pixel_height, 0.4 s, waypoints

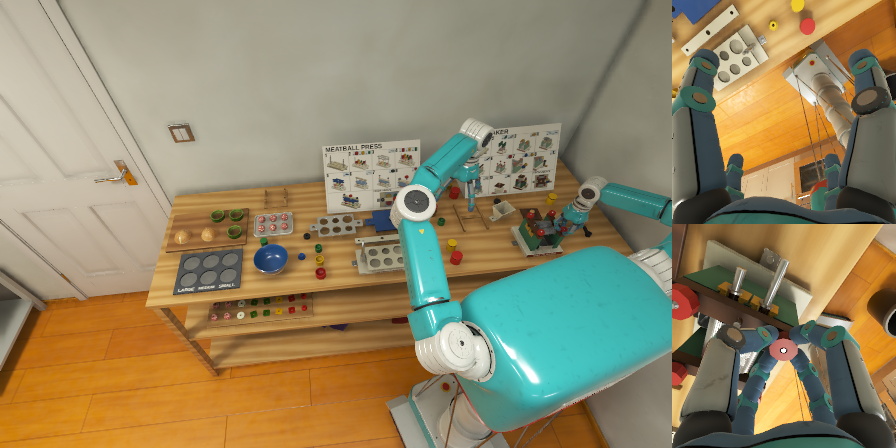R 828 1085 874, -1 100 1, -22 1 -98, 18, tips 0 -16 123, 16 0 122, 0 16 123, -16 0 122. L 345 794 796, 0 100 0, 94 0 34, 126, tips 0 73 123, 73 0 123, 0 -73 123, -73 0 123. Base. Camera 1211, -3 76 65, 100 4 0

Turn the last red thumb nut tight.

R563228126499610501485t500521487i473500481m500471479r528500480 L456191417 B500500500
